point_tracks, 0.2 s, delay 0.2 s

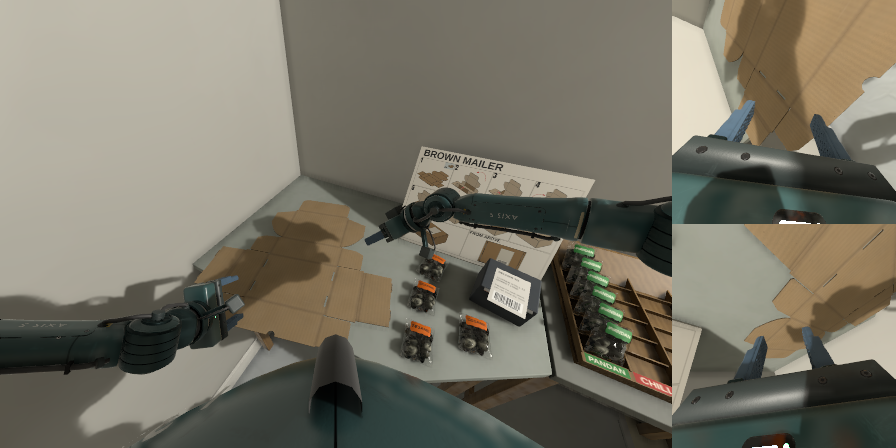R 113 37 629, -53 37 76, -72 28 -64, 50. L -237 173 521, 10 4 99, 16 99 -5, 78. Base. Head 0 43. Camera 561, 0 -73 -68
0: (408.4, 219.8, 0.538)
1: (382.5, 232.4, 0.652)
2: (367.4, 240.4, 0.607)
10: (196.4, 316.9, 0.402)
11: (236.2, 318.5, 0.519)
12: (230.5, 276.1, 0.524)
base: (0.000, 0.000, 0.000)
head: (-0.001, 0.750)

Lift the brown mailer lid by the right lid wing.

0: (414.0, 221.4, 0.565)
1: (382.9, 232.9, 0.672)
2: (368.0, 228.0, 0.627)
10: (202.6, 361.0, 0.389)
11: (240.9, 347.8, 0.515)
12: (243.7, 296.8, 0.498)
